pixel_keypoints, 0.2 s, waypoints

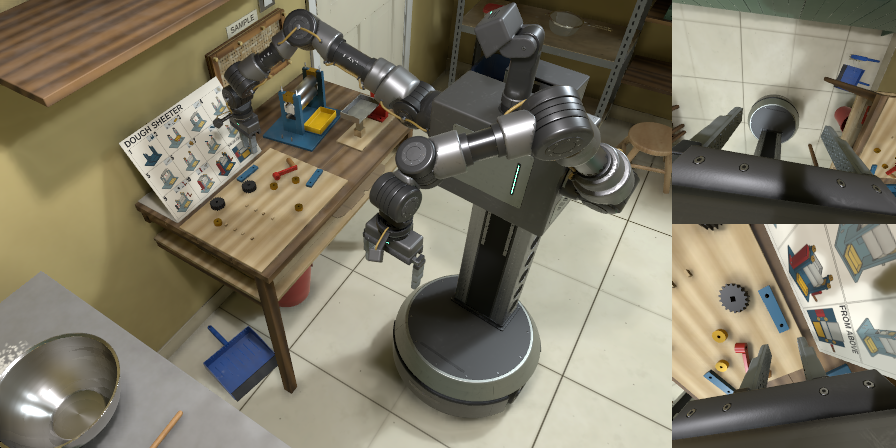R -290 -260 1775, 6 67 74, -67 -52 53, 37. L 119 93 1115, 5 68 73, -75 -46 48, 110. Base. Camera 1213, -5 -68 -73

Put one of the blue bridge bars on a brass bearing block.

R401358497414405499402396496 L557507500531542500580587500 B500500500
